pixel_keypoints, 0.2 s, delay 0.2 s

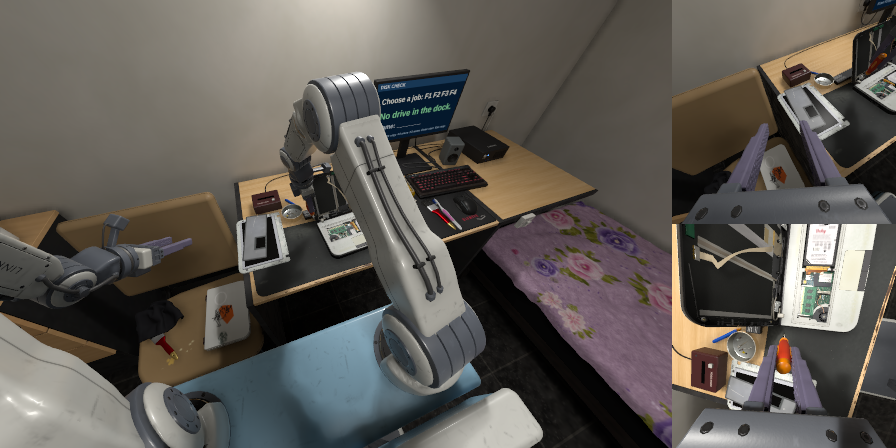R -92 -63 798, 5 48 88, 40 79 -46, 19. L -419 47 590, 7 -18 98, 100 7 -6, 45. Camera 726, 0 -66 -75

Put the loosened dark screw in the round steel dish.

R441455519452470520453477536 L298547500
